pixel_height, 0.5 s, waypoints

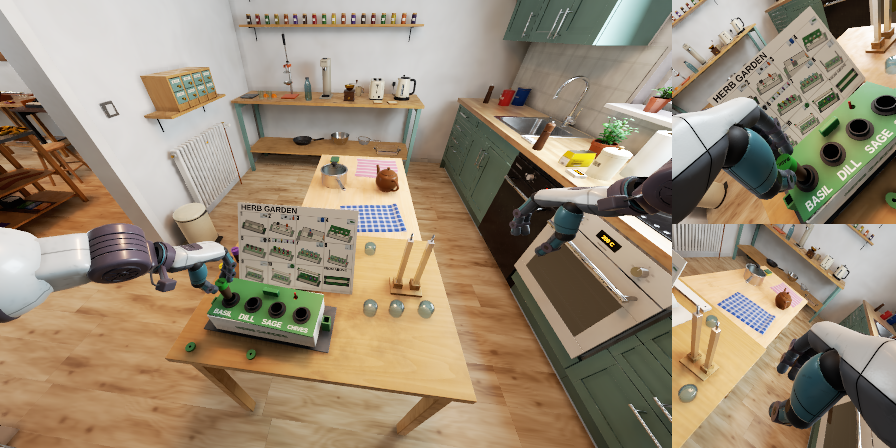R 464 370 381, 0 100 0, -6 0 100, 45, tips 21 25 153, 34 90 155, 9 91 155. L -320 520 366, -1 100 0, -43 0 -90, 21, tips 22 -35 153, 33 -78 154, 9 -77 154. Base. Camera 713, 0 65 76, 100 0 0

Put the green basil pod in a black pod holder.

R531237343500500500500t500500500i500501500m500500500 L224287156500500500485t500493498i500502499m500503499 B500500500
